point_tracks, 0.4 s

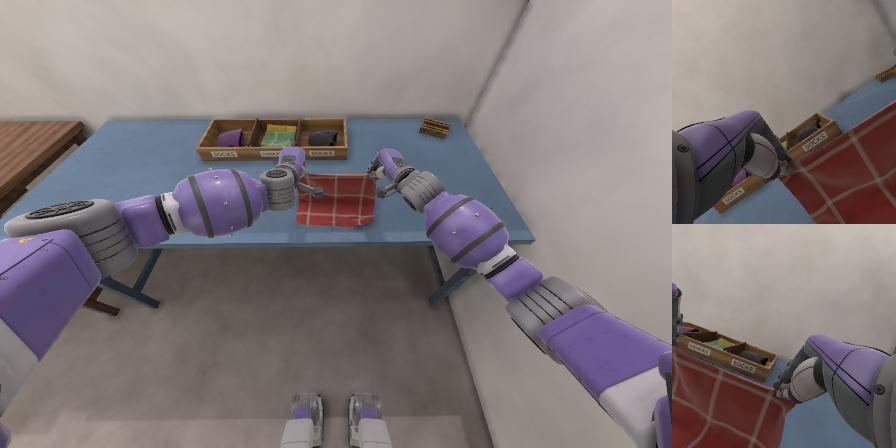R 106 -156 665, -34 8 94, 0 -100 9, 0, tips 12 42 125, 22 48 125, 4 50 126, -12 47 122. L -103 -157 666, 0 9 100, -1 100 -9, 0, tips 13 -40 125, 18 -50 125, 4 -49 126, -13 -47 121. Base. Head 0 54. Camera 600, 0 -59 -81
0: (394.3, 156.1, 0.553)
1: (370.6, 173.9, 0.665)
2: (370.5, 167.4, 0.666)
3: (0.012, 0.042, 0.125)
4: (0.022, 0.048, 0.125)
5: (0.004, 0.050, 0.126)
6: (-0.012, 0.047, 0.122)
10: (292.8, 154.3, 0.546)
11: (300.4, 173.4, 0.665)
12: (300.5, 166.8, 0.667)
13: (0.013, -0.040, 0.125)
14: (0.018, -0.050, 0.125)
15: (0.004, -0.049, 0.126)
16: (-0.013, -0.047, 0.121)
base: (0.000, 0.000, 0.000)
head: (-0.001, 0.943)

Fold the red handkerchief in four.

0: (392.8, 158.0, 0.568)
1: (369.8, 174.7, 0.680)
2: (369.8, 168.3, 0.681)
3: (0.018, 0.063, 0.116)
4: (0.019, 0.037, 0.120)
5: (0.005, 0.042, 0.122)
10: (293.9, 156.6, 0.561)
11: (301.2, 174.3, 0.680)
12: (301.3, 167.9, 0.681)
13: (0.017, -0.063, 0.116)
14: (0.020, -0.037, 0.120)
15: (0.004, -0.042, 0.123)
head: (-0.002, 0.942)
